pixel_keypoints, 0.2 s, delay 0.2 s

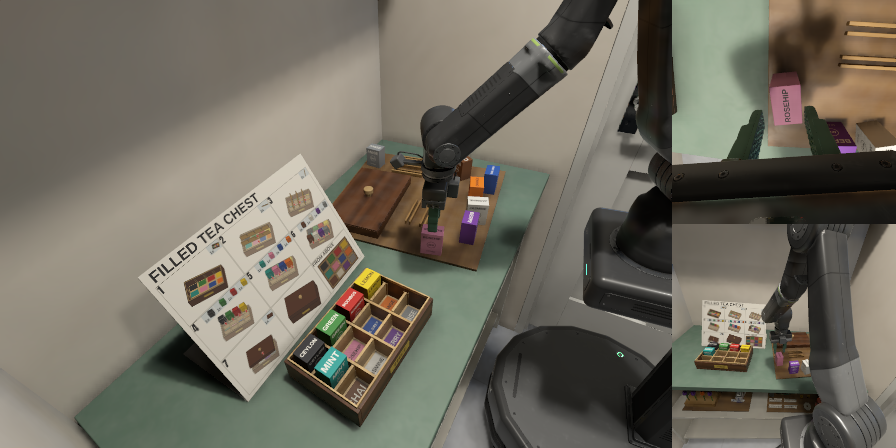R 226 -10 848, 11 76 64, 32 -63 70, 41. Base. Camera 667, -11 -76 -64

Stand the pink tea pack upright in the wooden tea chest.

R600428503595505504598480503 B500500500
